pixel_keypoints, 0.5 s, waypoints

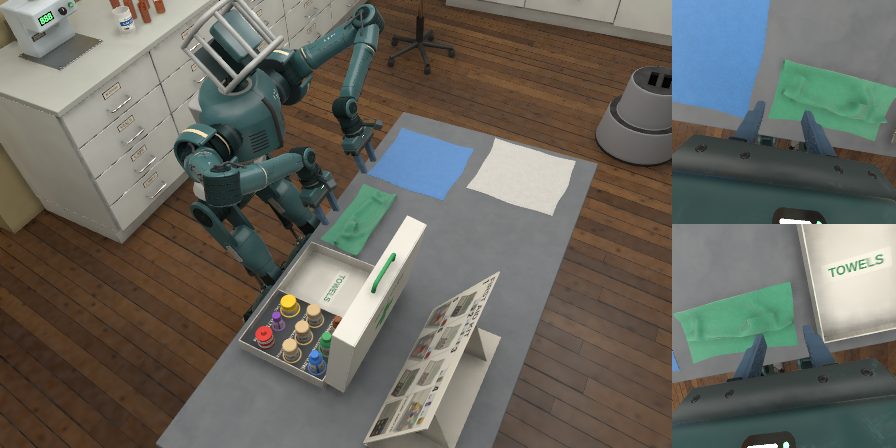R -18 -29 1678, 37 73 57, -50 68 -54, 51. L 103 -193 1814, 37 74 56, -50 67 -55, 51. Base. Camera 1343, -8 -67 -74

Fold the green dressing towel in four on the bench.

R486446490502475500499502494 L528366495528422499545407491 B500500500
